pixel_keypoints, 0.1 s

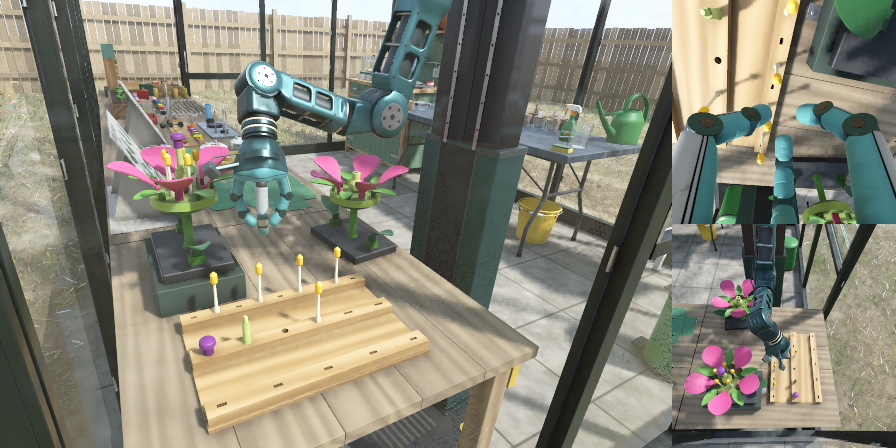R -136 -4 759, -5 88 47, -17 -47 87, 28, tips 0 -22 152, 19 11 152, -19 11 152. Base. Camera 509, 4 -91 -41

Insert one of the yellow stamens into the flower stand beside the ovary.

R403426470408528476404511469t500500500i499500500m500500500
